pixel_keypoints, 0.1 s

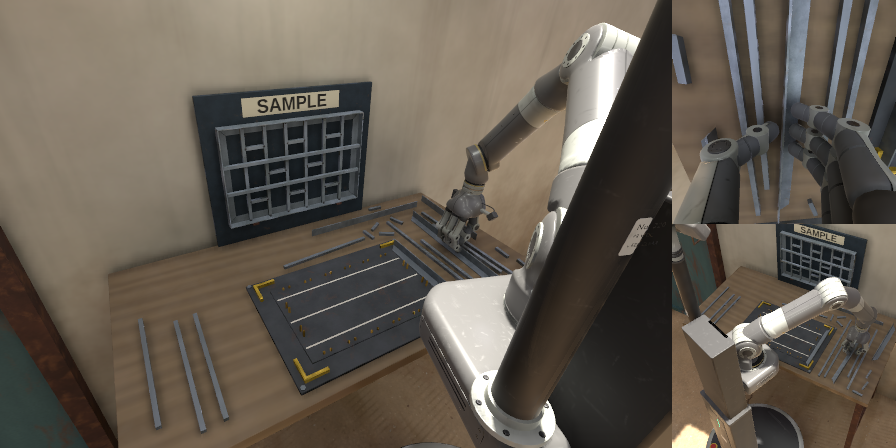R 385 52 1156, -9 86 50, -89 15 -42, 13, tips 0 -19 175, 30 18 178, 0 17 178, -30 18 178. Base. Camera 680, 3 -85 -53

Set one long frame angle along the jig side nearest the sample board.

R629476502623524504614526501t500500500i500500500m500500500r500500500 B500500500
